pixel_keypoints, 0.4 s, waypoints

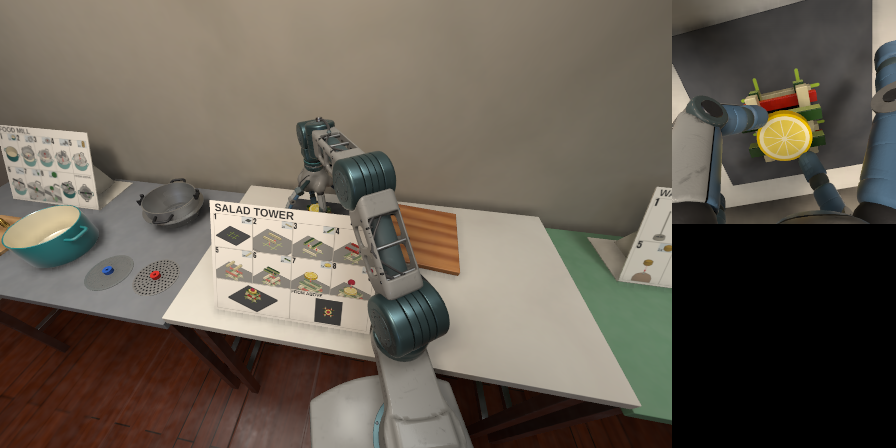R -64 -58 884, 0 71 71, -37 -66 66, 51, tips 0 -34 157, 110 0 149, 0 36 157, -110 0 149. Base. Camera 669, 0 -71 -71

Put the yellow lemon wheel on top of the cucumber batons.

R478429500485485495477463504t500493500i504500497m500506500r497500498 B500500500
